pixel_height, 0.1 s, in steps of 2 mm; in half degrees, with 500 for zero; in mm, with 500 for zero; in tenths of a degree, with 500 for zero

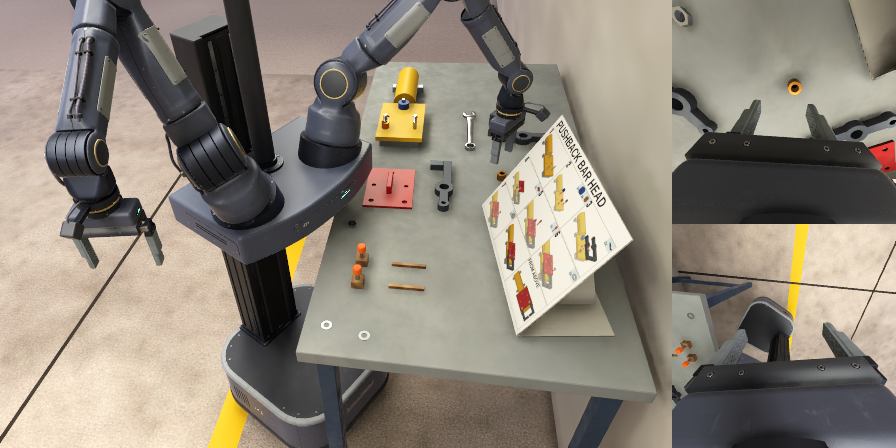R -420 637 673, 0 100 0, -100 0 0, 110. L 401 821 1217, -1 100 0, -68 0 -73, 65. Base. Camera 1712, -4 65 76, 100 7 0

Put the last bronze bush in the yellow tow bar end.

R125258537500500500500 L506156443500506499500
